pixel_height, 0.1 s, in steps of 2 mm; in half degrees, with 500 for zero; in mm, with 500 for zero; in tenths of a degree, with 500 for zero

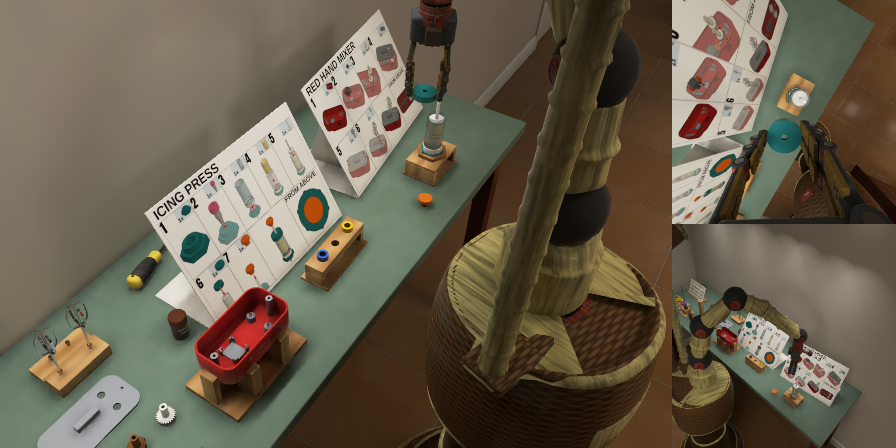R 203 830 1260, -1 100 -1, 100 1 -8, 52. Base. Camera 1960, 0 71 71, 100 -1 0

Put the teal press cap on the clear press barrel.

R439080561501497499492 B500500500
